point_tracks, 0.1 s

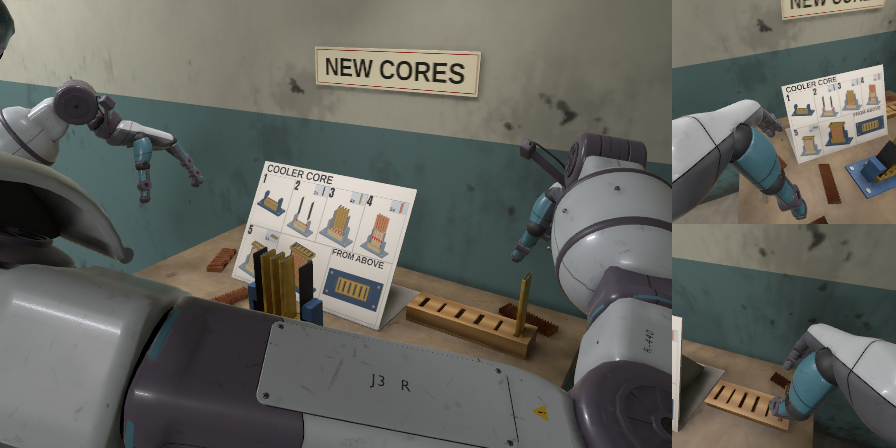R 342 37 935, -34 74 57, 59 -31 75, 35, tips 22 20 153, 21 96 155, 9 54 92. L -364 -84 1163, 36 93 12, -58 32 -75, 119, tips 21 14 152, 30 -130 154, 6 -130 154. Base. Camera 612, -1 -93 -38
0: (566.6, 191.2, 0.866)
1: (521.7, 248.9, 0.914)
2: (531.4, 238.5, 0.956)
3: (0.022, 0.020, 0.153)
4: (0.021, 0.096, 0.155)
5: (0.009, 0.054, 0.092)
10: (149.3, 134.1, 1.149)
11: (144.3, 193.9, 1.111)
12: (195.2, 177.3, 1.216)
13: (0.021, 0.014, 0.152)
14: (0.030, -0.130, 0.154)
15: (0.006, -0.130, 0.154)
base: (0.000, 0.000, 0.000)

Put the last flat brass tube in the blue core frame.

0: (570.3, 219.3, 0.883)
1: (526.1, 274.5, 0.932)
2: (535.4, 263.2, 0.973)
4: (0.021, 0.097, 0.155)
5: (0.009, 0.055, 0.092)
10: (149.4, 134.2, 1.149)
11: (144.4, 194.0, 1.111)
12: (195.3, 177.4, 1.216)
13: (0.021, 0.013, 0.152)
